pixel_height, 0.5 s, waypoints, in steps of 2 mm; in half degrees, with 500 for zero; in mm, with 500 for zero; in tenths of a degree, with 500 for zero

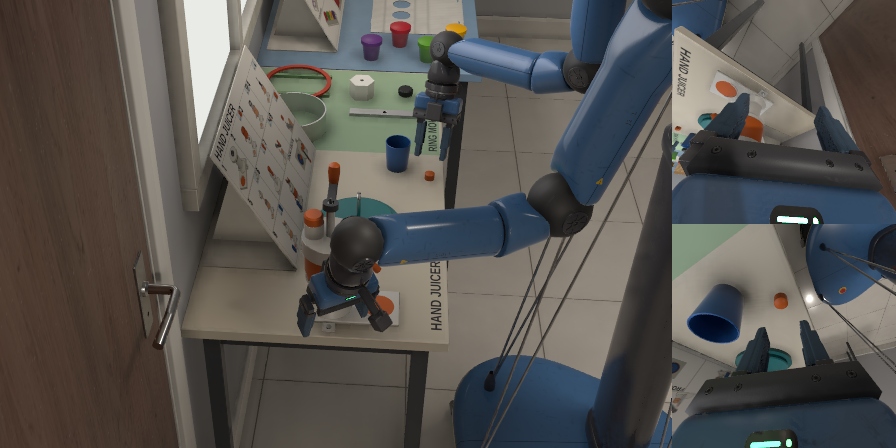R 212 1129 1659, -12 94 -33, 95 0 -33, 44. L 2 1041 1061, -15 94 31, -90 0 -44, 92. Base. Camera 1984, 0 63 78, 100 -1 0

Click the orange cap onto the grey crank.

R429171399501500500500 L332316471 B500500500
